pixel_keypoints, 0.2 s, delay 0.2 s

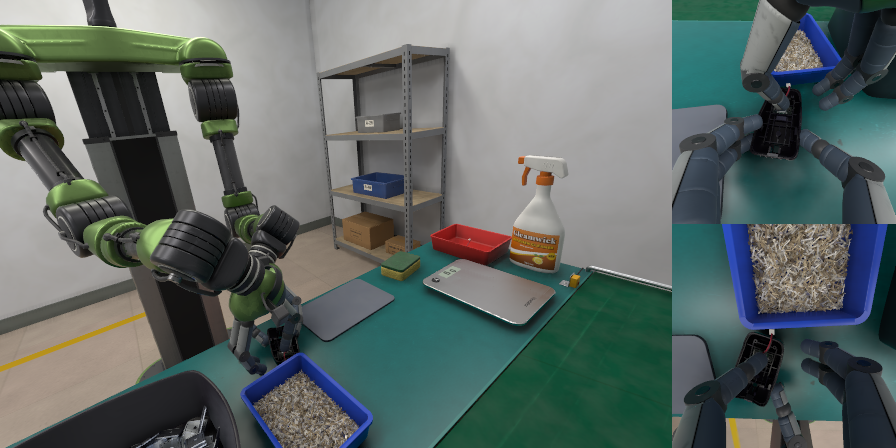R -109 216 502, 10 94 34, -72 31 -62, 36, tips 0 -27 146, 12 26 147, -12 26 147. L -111 205 555, 38 82 -43, -90 22 -37, 39, tips 0 23 143, 12 -31 147, -12 -35 147. Camera 390, -9 -94 -33

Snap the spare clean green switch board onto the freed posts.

R422595499449673500418703494t500496501i500500500m500500500 L424577500428670506451658495t500488496i500511498m500514498
